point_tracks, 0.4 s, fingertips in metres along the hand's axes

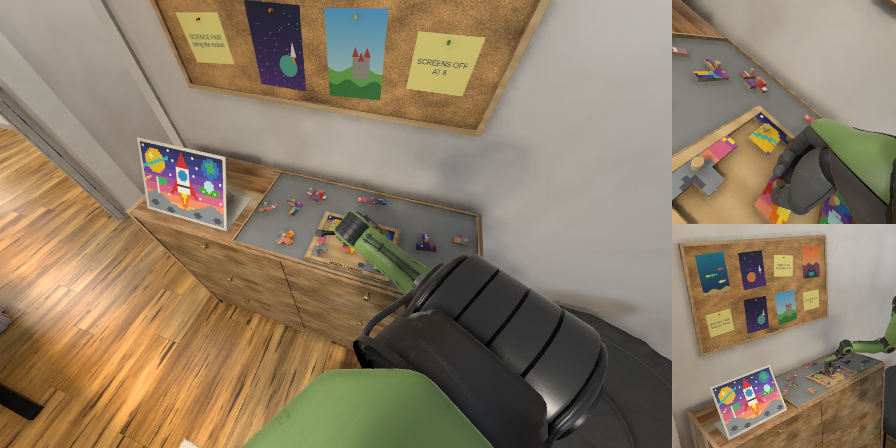R 37 51 802, -1 62 78, 14 -77 62, 12, tips 15 33 124, 24 61 126, 6 60 125, -10 41 62. Base. Head -40 52. Camera 709, 0 -62 -79
0: (348.5, 214.7, 0.708)
1: (345.8, 242.5, 0.792)
2: (346.9, 234.5, 0.812)
3 thumb: (0.015, 0.033, 0.124)
4 index: (0.024, 0.061, 0.126)
5 middle: (0.006, 0.060, 0.125)
6 ring: (-0.010, 0.041, 0.062)
base: (0.000, 0.000, 0.000)
head: (-0.696, 0.908)

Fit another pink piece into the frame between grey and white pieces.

0: (331.5, 205.8, 0.706)
1: (331.6, 235.1, 0.790)
2: (331.7, 225.8, 0.813)
3 thumb: (0.015, 0.030, 0.124)
4 index: (0.024, 0.064, 0.126)
5 middle: (0.006, 0.063, 0.125)
6 ring: (-0.010, 0.040, 0.066)
